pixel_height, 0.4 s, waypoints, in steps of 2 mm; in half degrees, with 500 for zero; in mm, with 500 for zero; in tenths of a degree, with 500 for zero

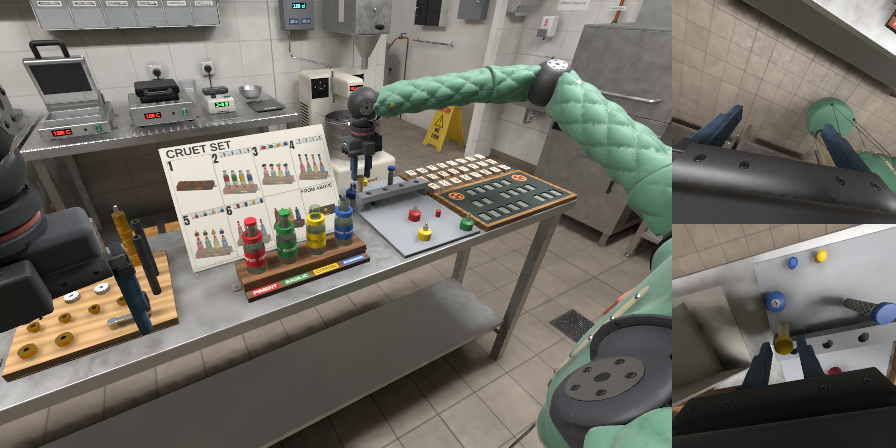R 75 441 956, 0 100 0, 89 0 46, 34. L -235 259 191, 0 100 0, 77 0 64, 110. Base. Camera 1402, 0 54 84, 100 0 0

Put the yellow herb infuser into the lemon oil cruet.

R360172484500500500466 L067353572500500500500 B500500500
